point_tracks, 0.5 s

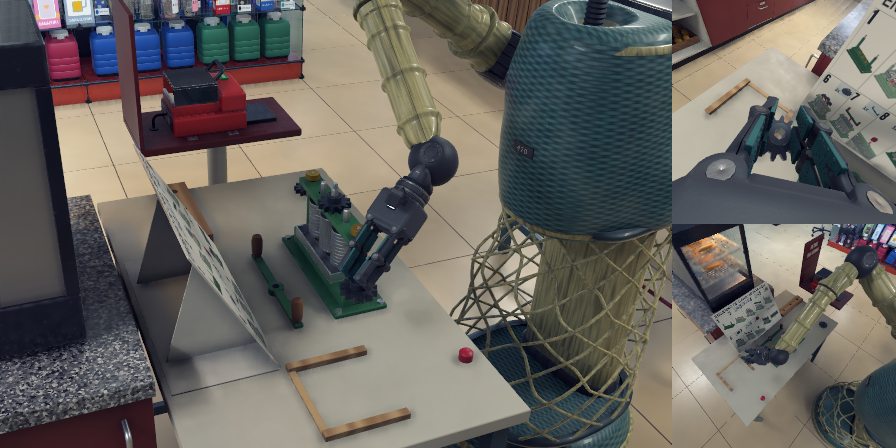R 38 79 1413, -56 81 -15, -71 -39 58, 27. Base. Camera 969, 4 -86 -51
0: (397.0, 212.4, 1.431)
1: (368.1, 276.0, 1.399)
2: (347.7, 264.3, 1.427)
base: (0.000, 0.000, 0.000)

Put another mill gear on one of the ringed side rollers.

0: (394.7, 154.3, 1.459)
1: (360.8, 213.2, 1.435)
2: (346.9, 205.0, 1.457)
